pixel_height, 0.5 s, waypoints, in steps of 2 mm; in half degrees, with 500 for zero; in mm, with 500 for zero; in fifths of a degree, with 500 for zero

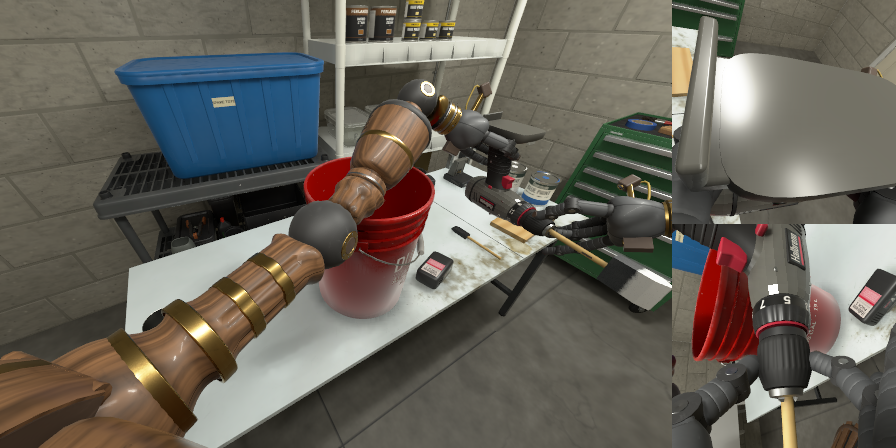R 414 316 408, -71 46 53, 61 78 14, 33, tips 0 -26 144, 23 86 142, 0 25 146, -23 78 145. L 367 230 540, 89 44 -8, 9 -33 -94, 29, tips 0 22 143, 23 -7 141, 0 -25 146, -23 -32 147. Head 15 38. Camera 1411, 0 62 79, 100 0 0

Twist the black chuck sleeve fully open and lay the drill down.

R545222548513497459486t500539478i500502499m500445461r500499500 L504152592498500500485t500467481i500503499m500520493r500528492
